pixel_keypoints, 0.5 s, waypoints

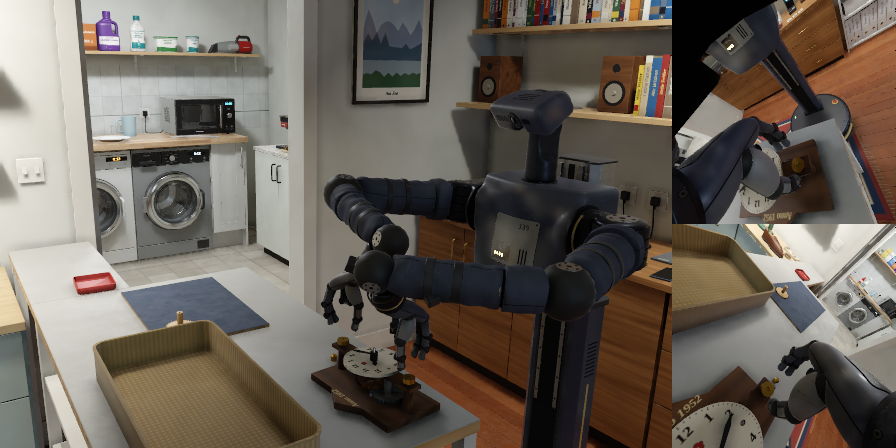R 16 210 1338, -2 97 25, -77 -17 61, 43, tips 15 17 124, 24 76 126, 6 76 125, -10 40 67, -21 40 60. L 141 253 1173, -1 97 25, -62 19 -76, 44, tips 15 -17 125, 24 -76 125, 6 -77 125, -10 -41 66, -22 -39 59. Base. Camera 666, 1 -97 -25

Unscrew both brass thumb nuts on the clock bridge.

R507565497517649497497638497t500502500i500499500m500499500r500500499l501499500 L575609500564705502580689499t500498500i500502500m500501500r500501500l500500501 B500500500
